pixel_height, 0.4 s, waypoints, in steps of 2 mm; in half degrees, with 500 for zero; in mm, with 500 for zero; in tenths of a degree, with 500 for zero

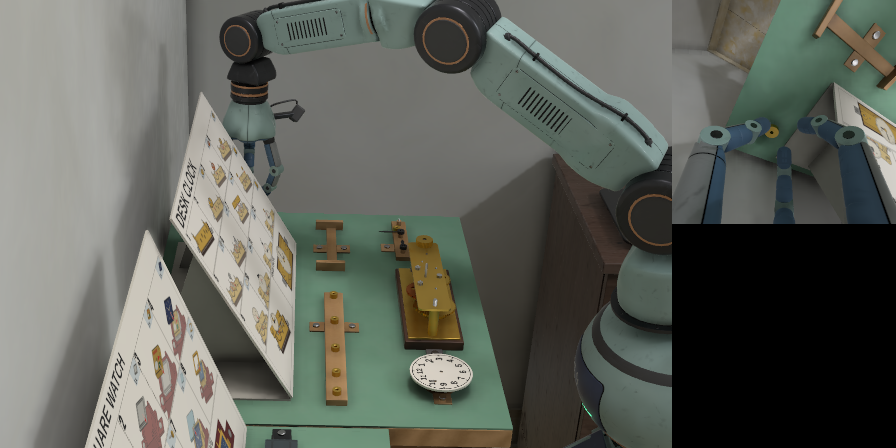R -114 804 1658, -1 100 -8, 3 -8 -100, 37, tips 0 -26 147, 23 13 146, -23 13 147. Base. Camera 1687, 2 46 89, 100 -4 0

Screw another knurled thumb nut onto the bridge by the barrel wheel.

R218208422500501501499t500500500i500500500m500500500 B500500500
